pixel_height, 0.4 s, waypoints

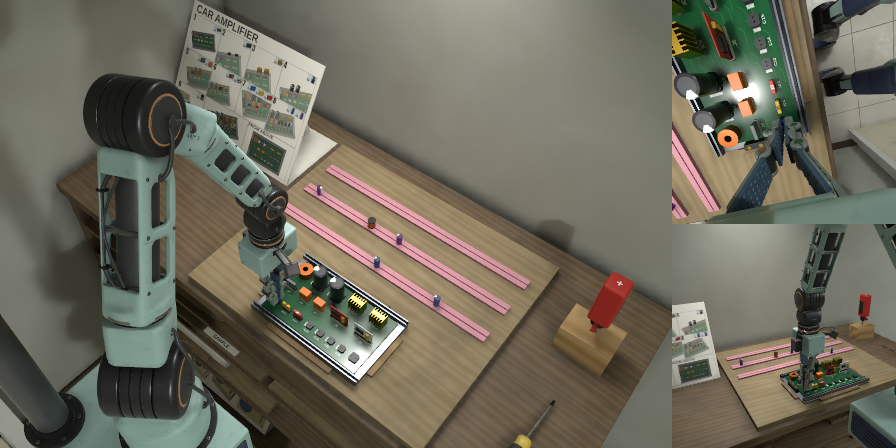R -126 1106 744, 0 100 0, -64 0 -77, 4. Base. Camera 1170, 0 77 64, 100 0 0

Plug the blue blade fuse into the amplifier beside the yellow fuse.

R274294056500500500496
